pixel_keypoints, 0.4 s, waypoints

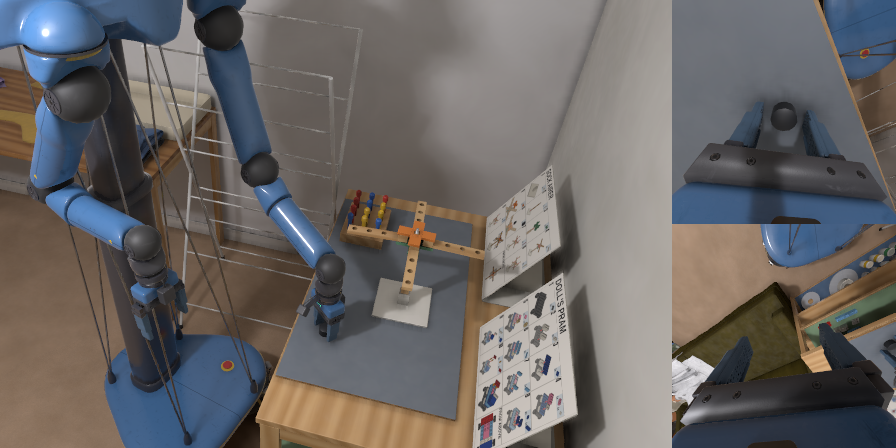R -398 224 1327, 4 83 56, 58 -48 66, 94. L -29 285 1559, -7 78 63, -54 -56 63, 56. Base. Camera 2004, 7 -78 -63

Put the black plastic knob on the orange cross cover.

R318582500 L491608500485648492492661508 B500500500
